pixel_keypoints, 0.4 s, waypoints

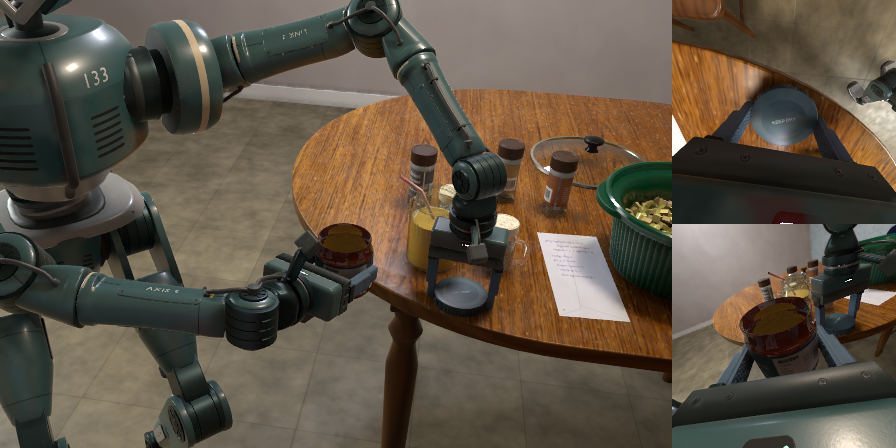R 10 57 991, 53 -27 80, 84 31 -45, 80. L 197 110 1084, -3 85 53, -95 -18 24, 82. Camera 674, 3 -85 -53

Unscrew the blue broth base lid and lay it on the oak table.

R458601500481542498533573502 L633507500582589503664615497
